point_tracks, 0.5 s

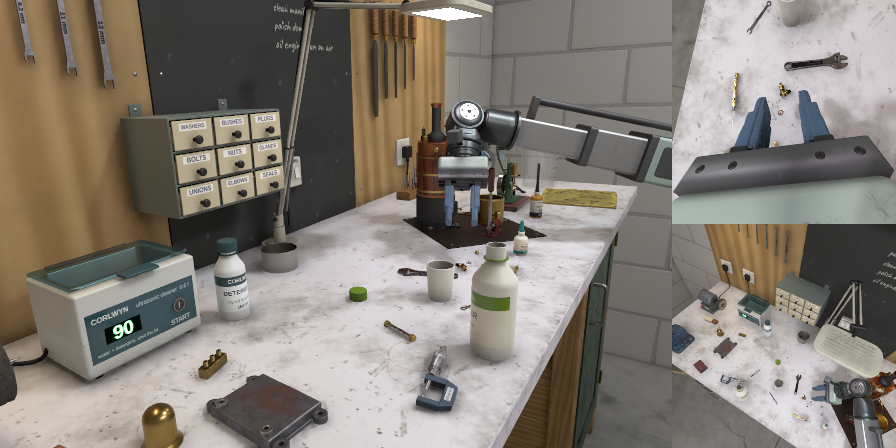R 243 -12 948, -11 93 -34, -97 -2 25, 36. Camera 1244, -4 -96 -27
0: (462.0, 161.6, 0.989)
1: (475.7, 217.1, 0.941)
2: (445.6, 216.5, 0.955)

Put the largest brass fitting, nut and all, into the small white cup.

0: (461.4, 183.2, 0.971)
1: (475.5, 241.0, 0.923)
2: (444.8, 239.9, 0.937)
